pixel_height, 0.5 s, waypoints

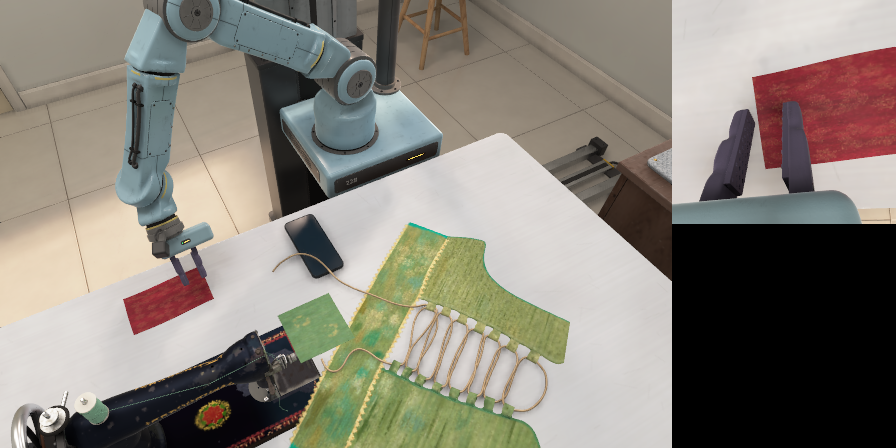R -310 817 546, 32 77 -56, -87 1 -49, 24. Camera 858, -2 77 64, 100 2 0

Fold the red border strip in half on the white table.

R191283013500500500501
